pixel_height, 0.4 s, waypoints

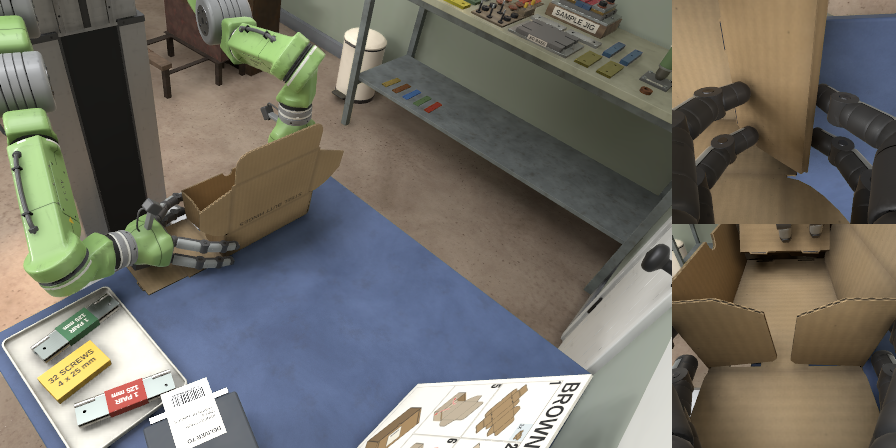R -139 673 617, 68 29 67, 70 0 -71, 126, tips 19 -77 144, 18 77 145, -18 76 145, -18 -77 145. L 10 638 731, 5 100 -5, 74 0 67, 41, tips 18 26 147, 18 -32 147, -18 -27 147, -18 26 146. Base. Camera 700, 11 71 70, 99 -16 0

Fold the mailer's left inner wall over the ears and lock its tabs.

R204227028t500501500i500499500m500499501r500500500 L294167094505499504478t500494498i500511498m500509498r500491498 B500500500
